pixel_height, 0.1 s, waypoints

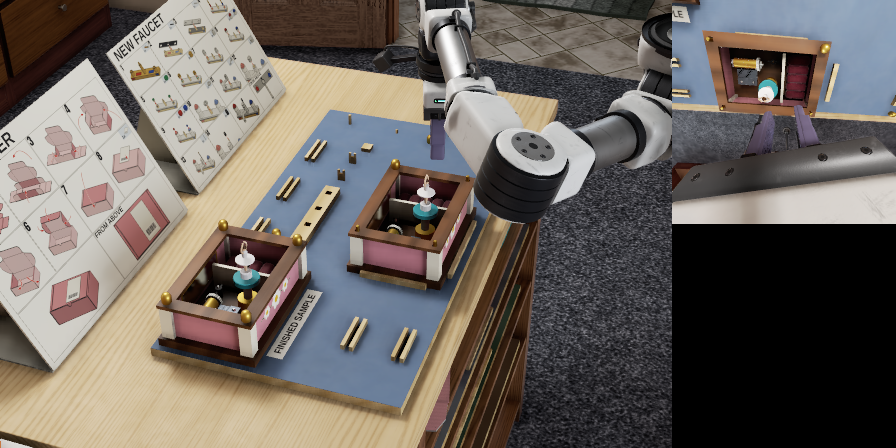R 133 880 1464, 0 100 0, 5 0 100, 29. Base. Camera 1060, -1 57 82, 100 2 0

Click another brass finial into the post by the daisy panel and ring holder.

R458135154500506500500 B501500500
